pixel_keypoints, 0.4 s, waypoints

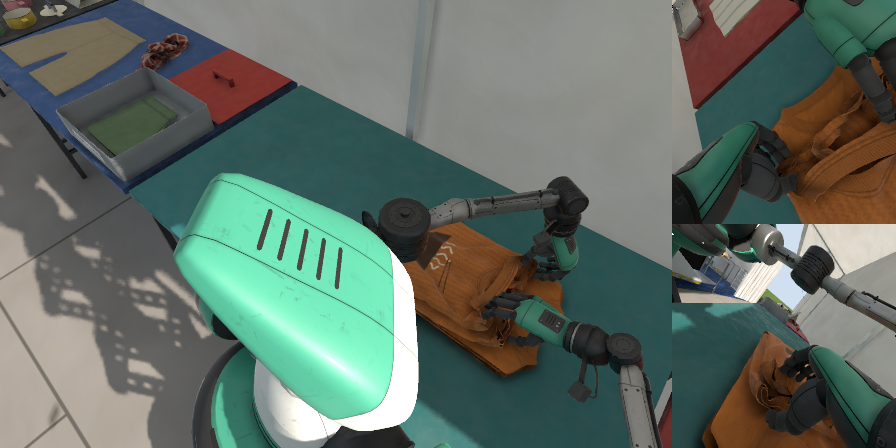R 347 216 869, -31 32 90, -68 -73 3, 58, tips 15 11 124, 21 83 126, 4 83 125, -12 83 122, -28 86 109. L 457 100 956, -27 37 89, -70 -71 8, 25, tips 15 -26 125, 21 -67 126, 4 -67 126, -12 -62 122, -27 -64 109. Base. Camera 902, -5 -63 -77

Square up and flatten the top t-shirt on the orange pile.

R707647492678677491654639494t500500500i500500500m500500500r500500500l500500500 L736540498687551499705577498t500509500i500490500m500490500r500487500l499485500 B500500500
